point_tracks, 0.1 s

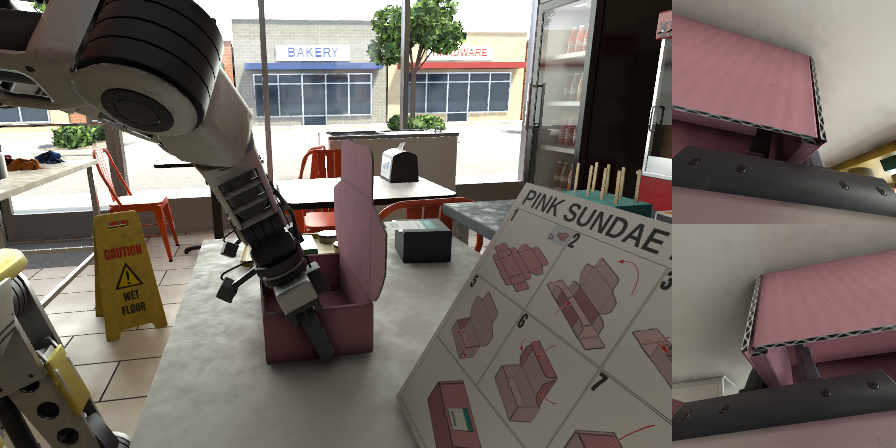R -20 173 665, 39 86 31, -24 -23 94, 26. L -67 114 886, 43 84 32, -23 -24 94, 25. Base. Camera 357, -2 -97 -25
0: (285.5, 273.6, 0.628)
1: (324.5, 350.3, 0.643)
2: (317.7, 335.3, 0.687)
10: (270.7, 230.1, 0.848)
11: (298.4, 278.2, 0.908)
12: (302.1, 286.8, 0.865)
base: (0.000, 0.000, 0.000)

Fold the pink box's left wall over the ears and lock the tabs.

0: (284.7, 266.3, 0.625)
1: (323.1, 344.0, 0.640)
2: (316.6, 329.3, 0.683)
10: (270.6, 225.2, 0.847)
11: (297.7, 274.1, 0.906)
12: (301.2, 282.6, 0.863)
